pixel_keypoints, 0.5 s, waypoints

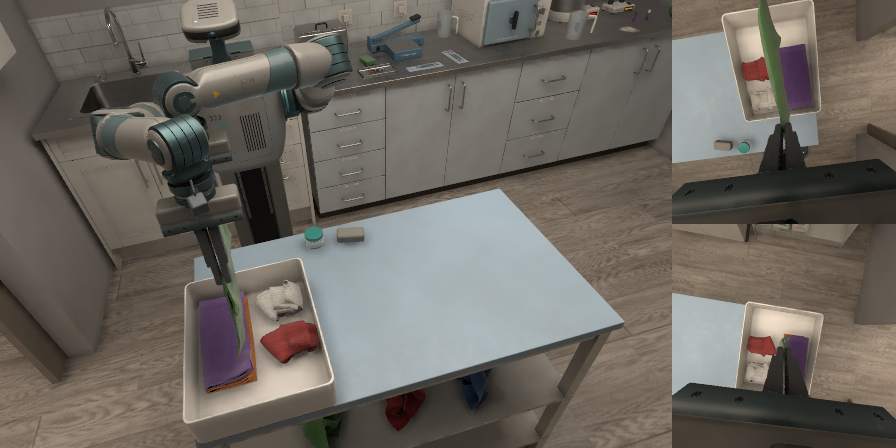R -206 94 781, 11 83 55, -96 23 -15, 4. L -263 -37 937, 8 75 66, -96 23 -14, 5. Base. Camera 1761, -7 -75 -66

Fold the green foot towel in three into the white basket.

R366516528389592527380595528 L364423526372492523386487524 B500500500
